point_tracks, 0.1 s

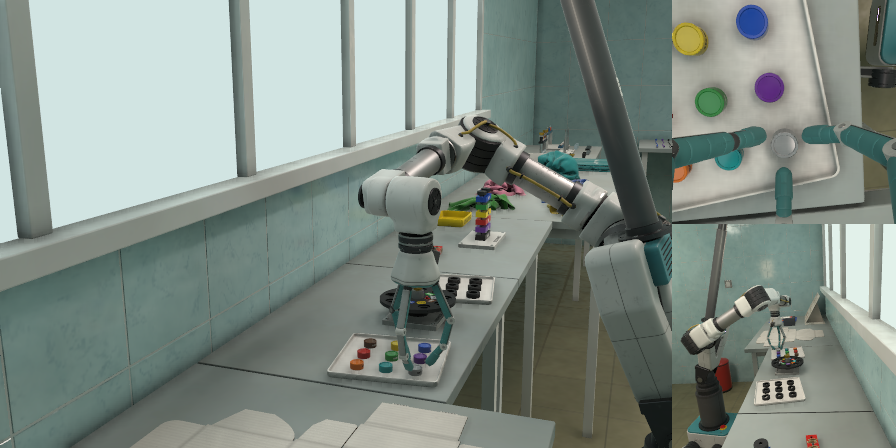R 142 242 1290, 2 98 22, 51 18 -84, 36, tips 0 -24 200, 21 12 200, -21 12 199. Base. Camera 1361, -2 -98 -21
0: (414.5, 294.3, 1.264)
1: (405.1, 353.2, 1.313)
2: (423.7, 363.6, 1.266)
3: (0.000, -0.024, 0.200)
4: (0.021, 0.012, 0.200)
5: (-0.021, 0.012, 0.199)
base: (0.000, 0.000, 0.000)

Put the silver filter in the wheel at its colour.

0: (414.7, 300.0, 1.266)
1: (406.3, 359.2, 1.312)
2: (422.9, 368.7, 1.270)
3: (0.000, -0.020, 0.200)
4: (0.017, 0.010, 0.200)
5: (-0.018, 0.010, 0.199)
